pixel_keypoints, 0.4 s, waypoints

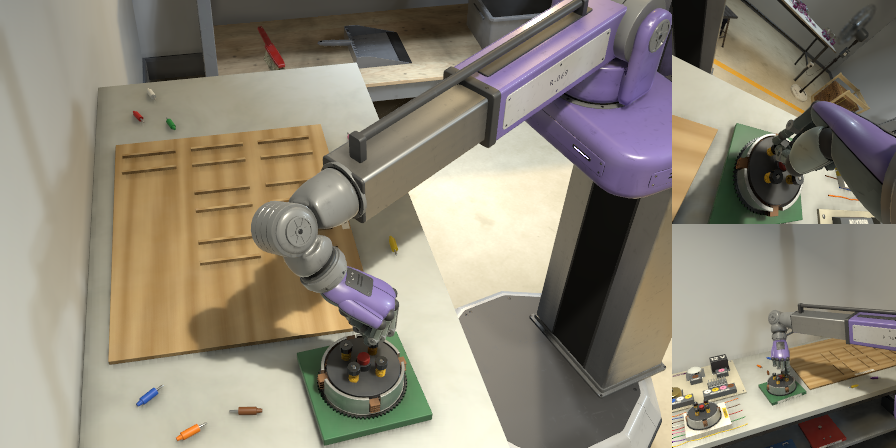R 46 155 1159, 0 74 67, 99 9 -9, 0, tips 16 46 119, 26 58 122, 4 49 120, -8 29 67, -17 31 59. Base. Camera 1847, 0 -74 -67

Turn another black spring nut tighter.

R537575499516661500551667498t498478502i499512501m501520502r500502509l500500507 B500500500
